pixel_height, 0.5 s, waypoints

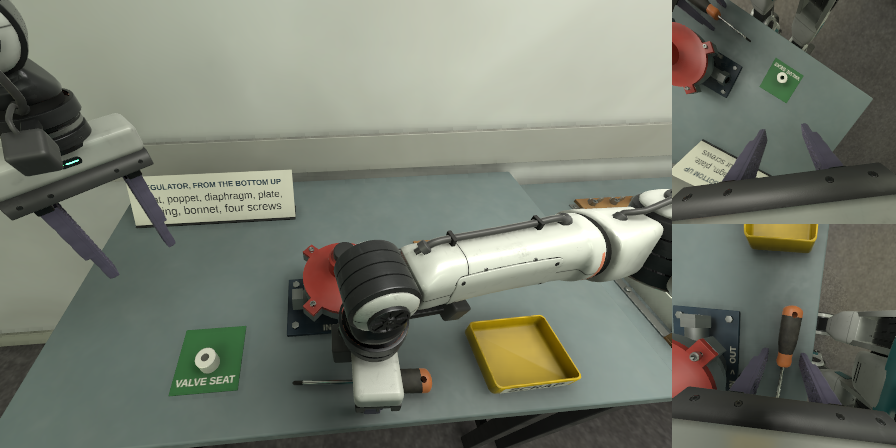R 49 476 138, 6 100 0, 2 0 -100, 56. L -267 311 252, 0 100 0, -71 0 -70, 64. Base. Head 0 46. Camera 489, 0 72 70, 100 0 0

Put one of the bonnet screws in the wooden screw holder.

R377339145501553502500 L137250177 B500500500 E499500
